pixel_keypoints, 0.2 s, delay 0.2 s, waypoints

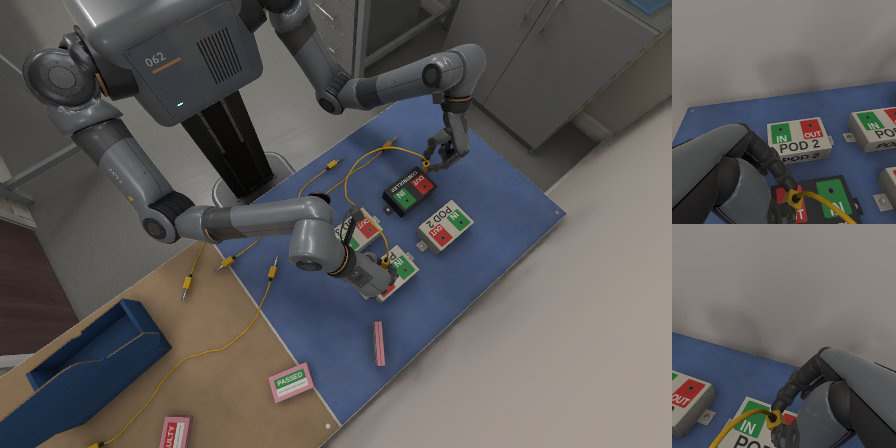R 106 92 675, 36 -7 93, 63 75 -18, 0, tips 13 34 122, 24 57 124, 6 45 63, -14 42 56. L 236 -150 758, -47 48 74, -75 -67 -4, 1, tips 11 -32 122, 24 -55 124, 6 -45 63, -14 -43 56. Base. Camera 800, -1 -33 -94

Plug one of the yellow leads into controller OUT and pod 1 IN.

R555596540568557517573565521t507522492i498479490m500500500r500500500 L641370544597416512600422513t508477492i498521489m500500500r500500500 B500500500
